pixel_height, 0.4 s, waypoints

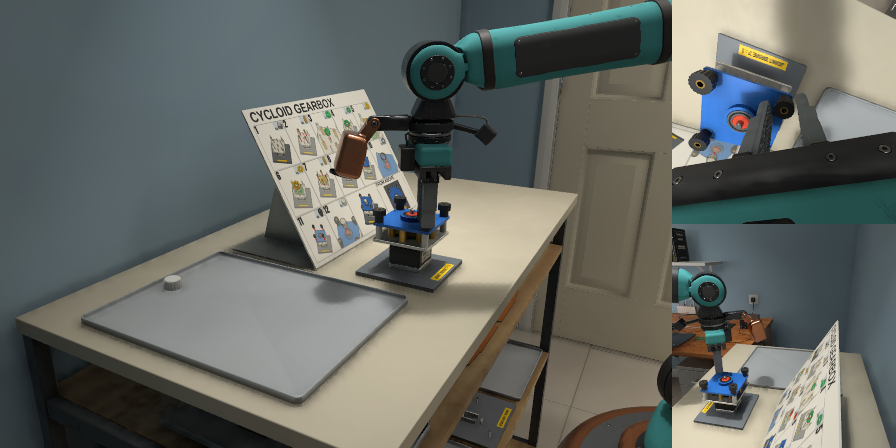R 141 282 869, 1 100 1, 4 1 -100, 28. Base. Camera 399, 0 32 95, 100 0 0

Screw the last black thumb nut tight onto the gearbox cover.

R426215117500375500500 B501500500
